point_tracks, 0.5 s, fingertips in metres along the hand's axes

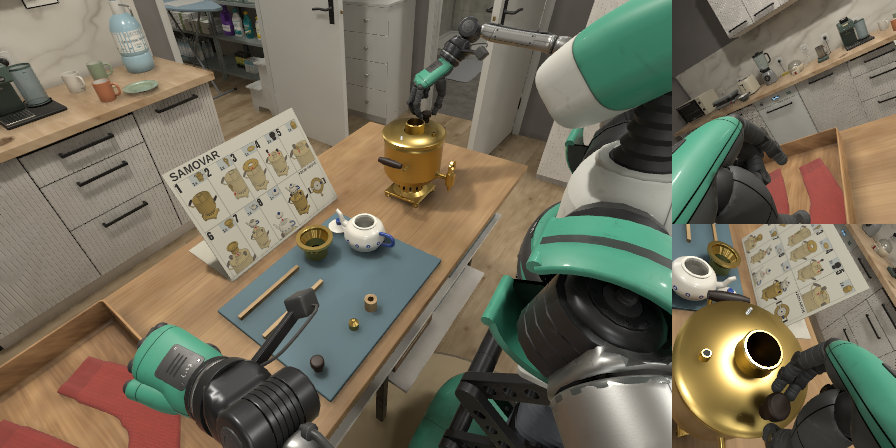R 256 -315 1045, 7 76 65, -97 19 -12, 29, tips 15 25 124, 24 69 125, 6 69 125, -10 41 64, -21 39 57. L -190 171 465, -28 43 86, 86 51 3, 32, tips 16 -14 124, 15 -79 126, 6 -44 74, -10 -40 66, -21 -39 60. Base. Camera 699, -6 -76 -65
0: (430.0, 67.1, 0.967)
1: (434.1, 109.7, 1.047)
2: (417.6, 112.4, 1.042)
3 thumb: (0.015, 0.025, 0.124)
4 index: (0.024, 0.069, 0.125)
5 middle: (0.006, 0.069, 0.125)
6 ring: (-0.010, 0.041, 0.064)
7 little: (-0.021, 0.039, 0.057)
10: (174.3, 345.7, 0.361)
11: (201.1, 369.7, 0.465)
12: (164.7, 349.1, 0.464)
13 thumb: (0.016, -0.014, 0.124)
14 index: (0.015, -0.079, 0.126)
15 middle: (0.006, -0.044, 0.074)
16 ring: (-0.010, -0.040, 0.066)
17 little: (-0.021, -0.039, 0.060)
base: (0.000, 0.000, 0.000)

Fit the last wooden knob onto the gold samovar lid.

0: (427.4, 59.0, 0.911)
1: (433.1, 104.5, 0.992)
2: (413.2, 107.7, 0.986)
3 thumb: (0.015, 0.021, 0.124)
4 index: (0.024, 0.072, 0.125)
5 middle: (0.006, 0.072, 0.125)
6 ring: (-0.010, 0.041, 0.066)
7 little: (-0.021, 0.039, 0.060)
10: (174.1, 345.9, 0.361)
11: (201.0, 370.0, 0.465)
12: (164.5, 349.3, 0.464)
16 ring: (-0.010, -0.040, 0.065)
17 little: (-0.021, -0.039, 0.059)
